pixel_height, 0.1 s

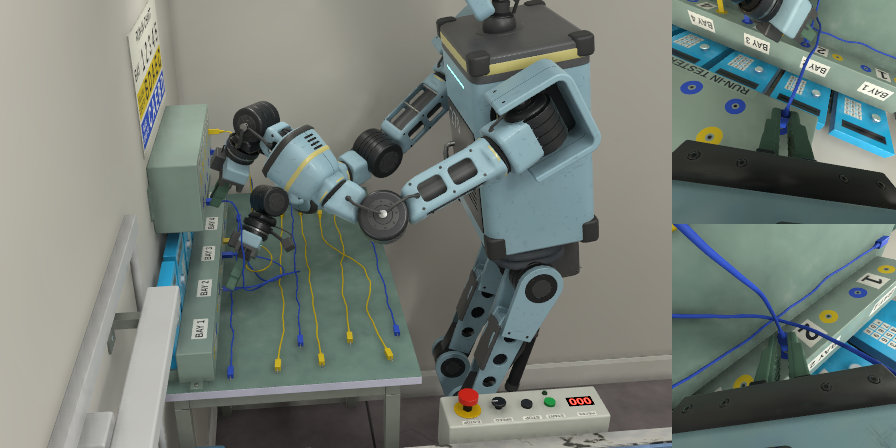R -251 934 1537, -41 75 -52, 8 -53 -84, 11. L -262 704 1503, -47 86 18, 8 25 -97, 11. Base. Camera 982, -1 46 89, 100 2 0

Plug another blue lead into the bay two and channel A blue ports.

R226284046500500500489 L210198276500500501489 B500500500
